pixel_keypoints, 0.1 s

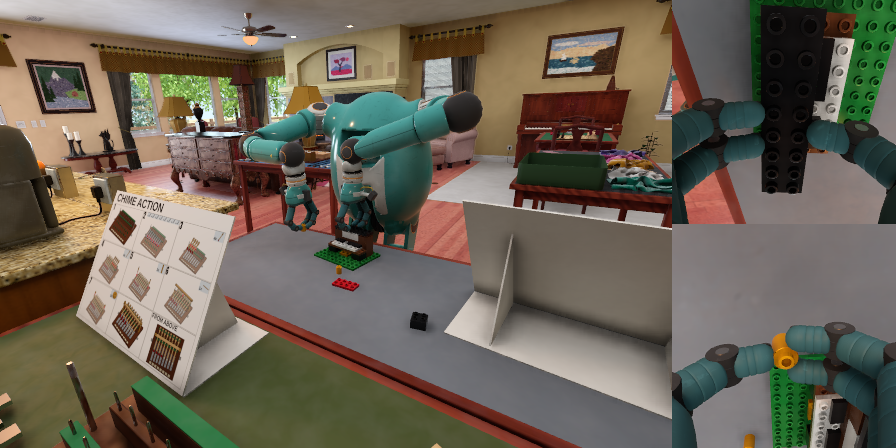R -102 16 1060, 10 91 39, 65 -36 67, 6, tips 0 -14 129, 12 9 131, -12 9 130. L 52 16 1030, 2 95 33, -69 25 -68, 25, tips 0 23 130, 12 -19 130, -12 -19 130. Base. Camera 436, -4 -94 -33

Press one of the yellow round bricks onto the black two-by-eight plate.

R461452500465507503469505497t500506497i500495497m500494496 L516451501513510506519506496t500488493i500510495m500509497
